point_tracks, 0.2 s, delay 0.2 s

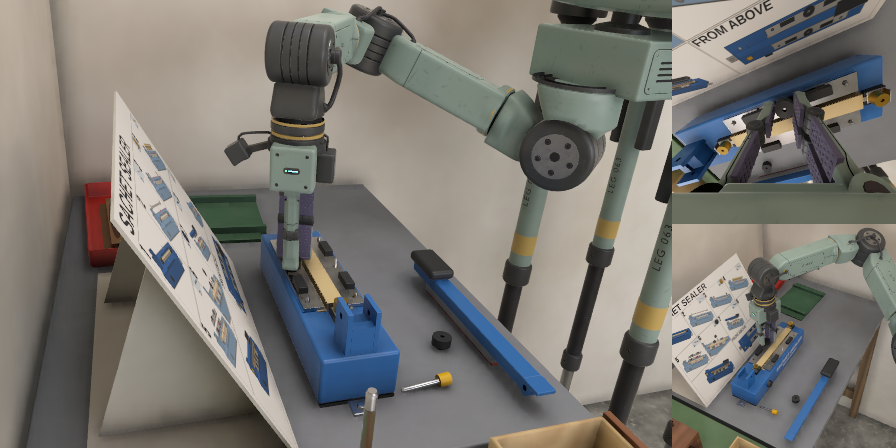R -56 34 781, -7 92 40, 7 -39 92, 22. Base. Camera 1201, 7 -91 -40
0: (295.3, 159.7, 0.734)
1: (289.2, 256.6, 0.762)
2: (293.6, 242.3, 0.801)
base: (0.000, 0.000, 0.000)

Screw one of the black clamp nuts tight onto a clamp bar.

0: (295.3, 159.6, 0.734)
1: (278.6, 251.4, 0.774)
2: (304.1, 246.3, 0.792)
